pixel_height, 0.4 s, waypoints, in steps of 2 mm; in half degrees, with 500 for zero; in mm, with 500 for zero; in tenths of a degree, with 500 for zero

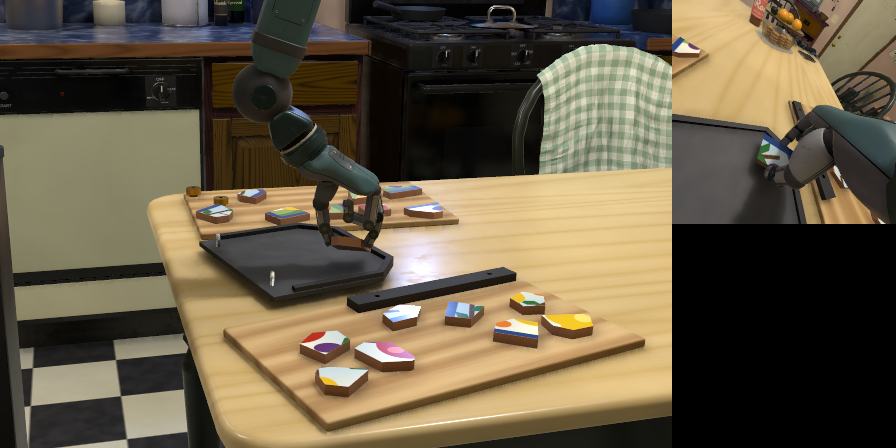R 27 390 1210, 1 99 15, 100 0 -7, 23, tips 15 20 124, 15 72 125, 6 45 65. Base. Camera 1198, 1 29 96, 100 -2 0

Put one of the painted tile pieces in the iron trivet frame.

R349252392499499500485t500506499i501493499m500500500 B500500500
